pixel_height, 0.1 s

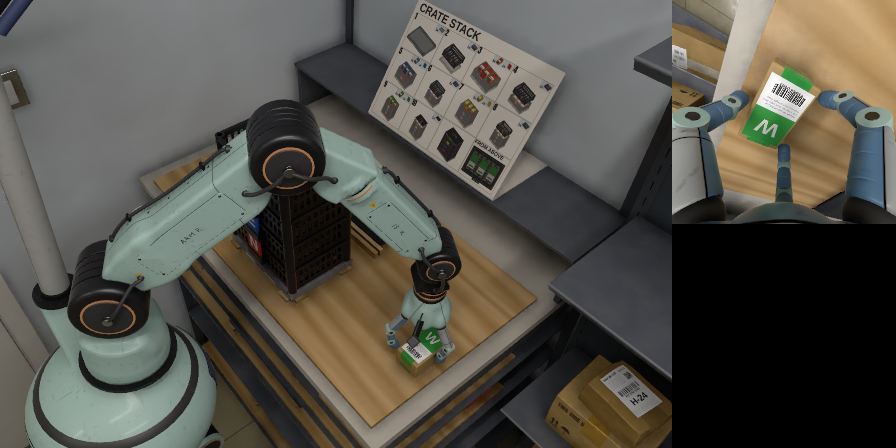R 165 1036 695, -1 100 0, -62 0 79, 88, tips 0 -52 147, 45 26 146, -45 26 146. Base. Camera 1091, 0 71 70, 100 0 0

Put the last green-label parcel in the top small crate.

R420339051500500500501t500500499i501501500m500500500
